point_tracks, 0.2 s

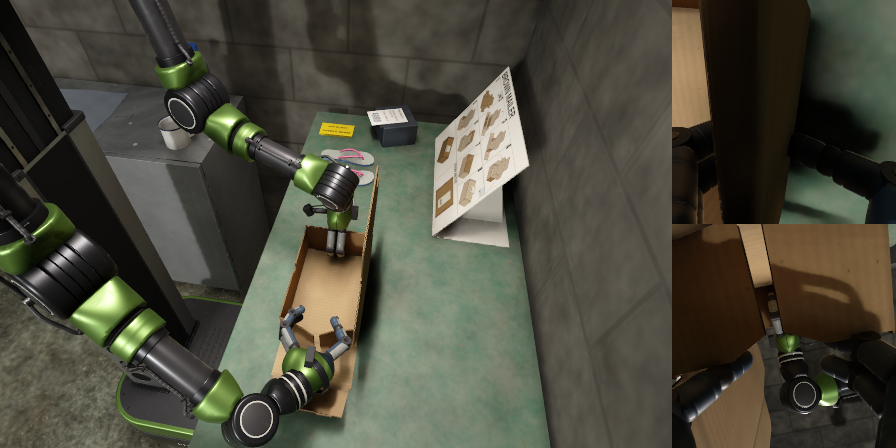R -35 185 793, 12 -57 81, -98 -19 1, 52, tips 0 -33 141, 12 37 143, -12 35 142. L 5 64 1000, -3 80 59, 17 -58 80, 3, tips 0 9 125, 12 -10 129, -12 -11 128. Base. Camera 804, 0 -66 -75
0: (306.4, 370.4, 0.696)
1: (335.0, 320.8, 0.793)
2: (299.1, 313.9, 0.794)
3: (0.000, -0.033, 0.141)
4: (0.012, 0.037, 0.143)
5: (-0.012, 0.035, 0.142)
10: (339.0, 208.9, 0.929)
11: (337.9, 246.0, 1.009)
12: (336.4, 251.8, 0.991)
13: (0.000, 0.009, 0.125)
14: (0.012, -0.010, 0.129)
15: (-0.012, -0.011, 0.128)
base: (0.000, 0.000, 0.000)

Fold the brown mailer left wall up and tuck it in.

0: (306.2, 371.1, 0.702)
1: (336.4, 321.9, 0.799)
2: (297.2, 314.5, 0.800)
3: (0.000, -0.037, 0.141)
4: (0.012, 0.039, 0.143)
5: (-0.012, 0.038, 0.142)
10: (340.7, 204.3, 0.940)
11: (338.1, 246.0, 1.006)
12: (336.8, 250.2, 0.988)
13: (0.000, -0.004, 0.117)
14: (0.012, 0.004, 0.121)
15: (-0.012, 0.003, 0.121)
